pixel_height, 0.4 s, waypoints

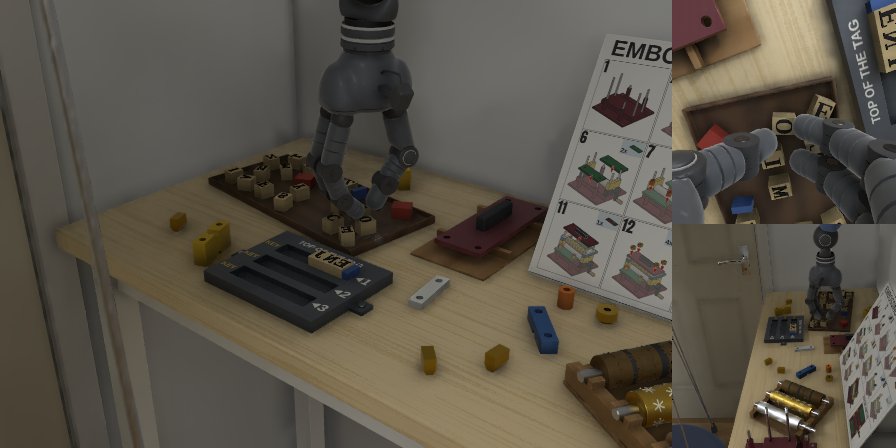R 26 373 864, -3 100 -1, -91 -3 -42, 11, tips 0 -17 177, 15 16 178, -15 16 178. Base. Camera 423, -1 43 90, 100 2 0

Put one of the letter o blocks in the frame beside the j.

R362202041500499500492t500506500i500495500m500495500 B500500500
